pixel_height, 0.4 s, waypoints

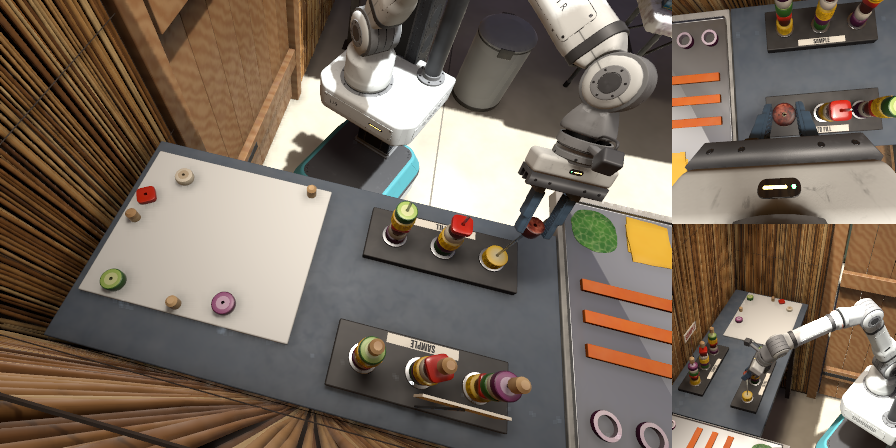R 354 491 251, -13 85 -52, -97 -1 24, 32. Camera 665, 6 89 45, 100 -6 0

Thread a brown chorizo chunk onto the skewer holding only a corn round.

R516240120500500500498
